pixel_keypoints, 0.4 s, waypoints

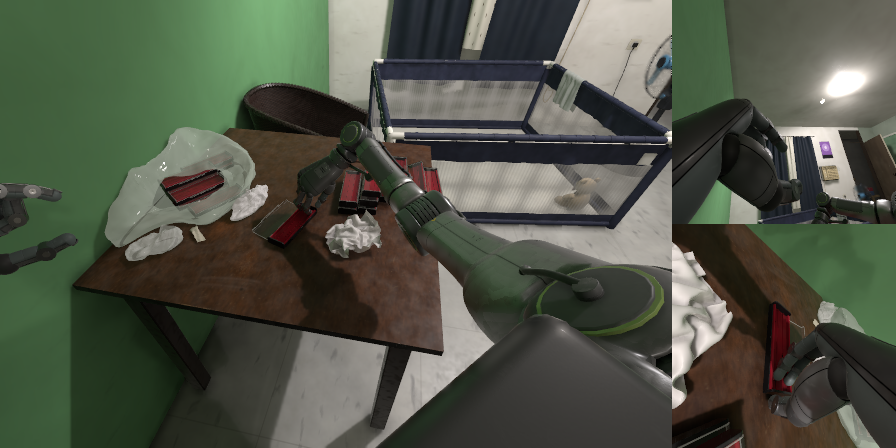R -72 -55 952, -23 52 82, -80 38 -46, 21, tips 18 35 148, 28 73 149, 7 76 150, -11 48 79, -25 47 71. L -372 -7 412, 82 -22 53, 3 94 34, 27, tips 18 -24 148, 18 -86 149, 7 -52 88, -12 -48 79, -25 -46 71. Camera 1382, 0 -74 -67

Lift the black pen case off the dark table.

R480447469480486466466494459t500500500i502505501m500500500r500500500l500500501 L109524501224513499213467502t500500500i500500500m500500500r500499500l500500500
